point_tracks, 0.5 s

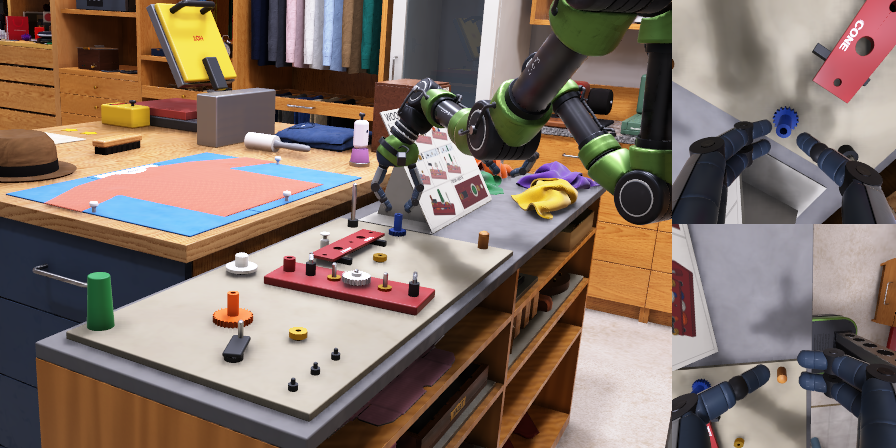R 369 -105 1662, 0 97 24, 89 11 -45, 25, tips 0 -22 129, 12 21 131, -12 21 131. L 136 -43 1673, 3 97 26, -100 2 6, 26, tips 0 22 146, 12 -21 147, -12 -21 147. Base. Camera 480, 5 -96 -27
0: (507.4, 119.5, 1.633)
1: (494.4, 173.9, 1.672)
2: (514.8, 175.5, 1.652)
3: (0.000, -0.022, 0.129)
4: (0.012, 0.021, 0.131)
5: (-0.012, 0.021, 0.131)
10: (396.6, 149.1, 1.642)
11: (386.8, 203.6, 1.674)
12: (407.7, 203.2, 1.671)
13: (0.000, 0.022, 0.146)
14: (0.012, -0.021, 0.147)
15: (-0.012, -0.021, 0.147)
base: (0.000, 0.000, 0.000)

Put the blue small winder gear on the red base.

0: (507.4, 119.5, 1.633)
1: (494.4, 173.9, 1.672)
2: (514.8, 175.6, 1.652)
3: (0.000, -0.021, 0.130)
5: (-0.012, 0.020, 0.131)
10: (396.0, 153.4, 1.644)
11: (385.8, 207.5, 1.677)
12: (406.7, 207.3, 1.674)
13: (0.000, 0.022, 0.145)
14: (0.012, -0.022, 0.147)
15: (-0.012, -0.021, 0.146)
